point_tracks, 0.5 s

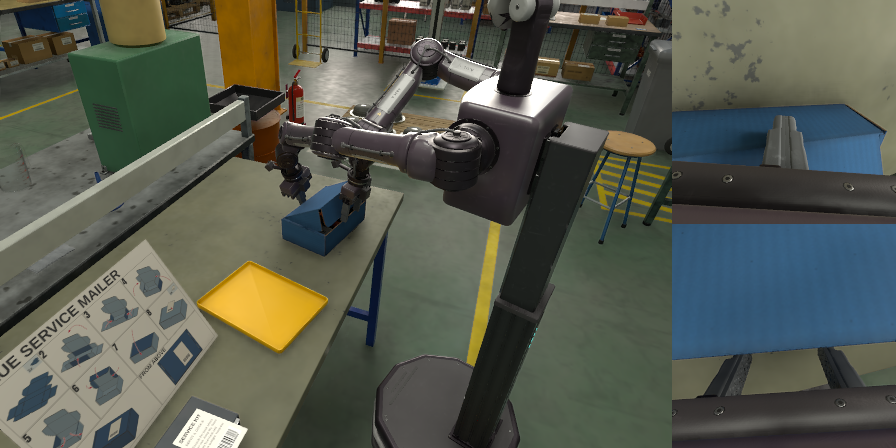R 47 -37 1427, -15 76 63, 54 -47 69, 65. L -112 -75 1505, 18 65 74, 51 -70 49, 0. Base. Camera 1742, 3 -82 -58
0: (356.3, 181.0, 1.351)
1: (342.5, 217.7, 1.398)
2: (356.3, 205.6, 1.457)
10: (293.0, 175.3, 1.417)
11: (303.6, 199.0, 1.510)
12: (300.3, 203.0, 1.500)
base: (0.000, 0.000, 0.000)

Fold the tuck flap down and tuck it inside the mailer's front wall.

0: (355.7, 181.8, 1.354)
1: (342.3, 218.6, 1.400)
2: (356.1, 206.4, 1.459)
10: (293.3, 175.3, 1.415)
11: (304.2, 198.8, 1.510)
12: (300.5, 203.4, 1.499)
